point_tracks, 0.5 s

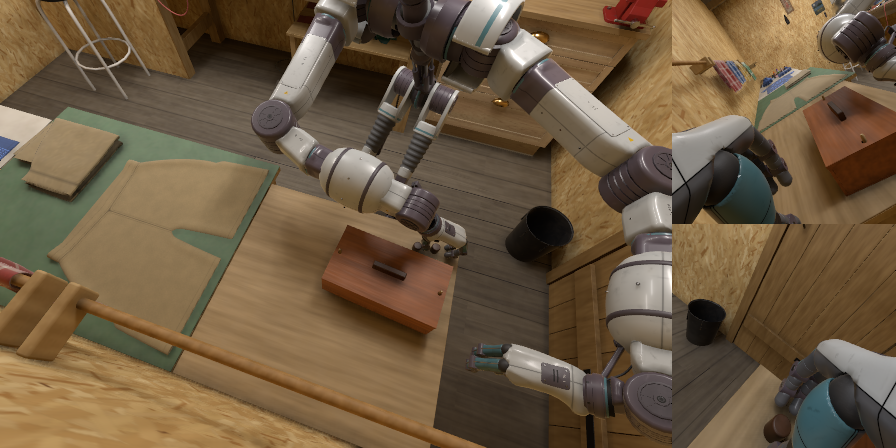R 308 74 955, -2 48 88, 98 17 -7, 42, tips 21 27 153, 33 89 155, 9 90 155. L 319 293 659, -26 38 89, 91 39 10, 35, tips 21 -30 154, 30 -85 155, 6 -86 155. Camera 1690, 2 -48 -88
0: (450.6, 229.0, 0.849)
1: (426.7, 245.6, 0.957)
2: (447.4, 249.2, 0.953)
3: (0.021, 0.027, 0.153)
4: (0.033, 0.089, 0.155)
5: (0.009, 0.090, 0.155)
10: (535.6, 364.6, 0.552)
11: (499.4, 368.3, 0.662)
12: (476.6, 359.2, 0.656)
13: (0.021, -0.030, 0.154)
14: (0.030, -0.085, 0.155)
15: (0.006, -0.086, 0.155)

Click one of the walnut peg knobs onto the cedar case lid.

0: (449.4, 227.6, 0.851)
1: (426.5, 244.5, 0.959)
2: (445.4, 247.7, 0.955)
3: (0.021, 0.031, 0.153)
4: (0.033, 0.085, 0.155)
5: (0.009, 0.086, 0.155)
14: (0.030, -0.086, 0.155)
